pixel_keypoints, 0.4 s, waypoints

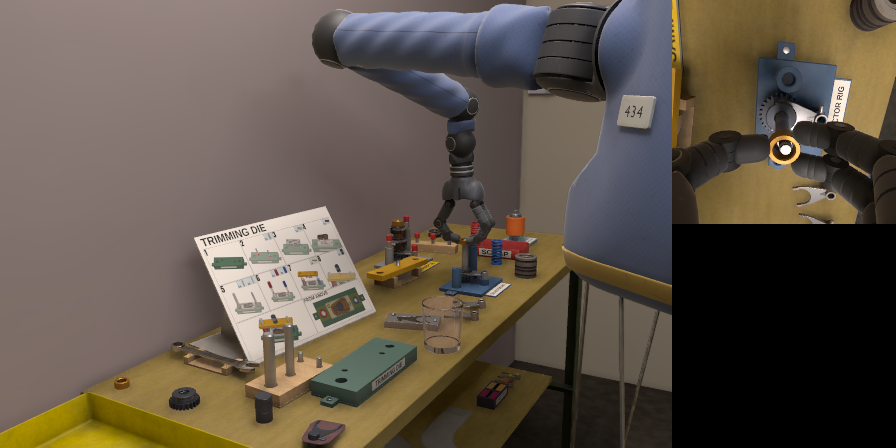R 338 49 1839, 8 98 19, 86 4 -52, 17, tips 0 -22 158, 15 17 160, -15 18 160. Base. Camera 573, -3 -98 -22

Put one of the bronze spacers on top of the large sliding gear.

R625464501623530499631530503t500506498i500494497m500491495 B500500500
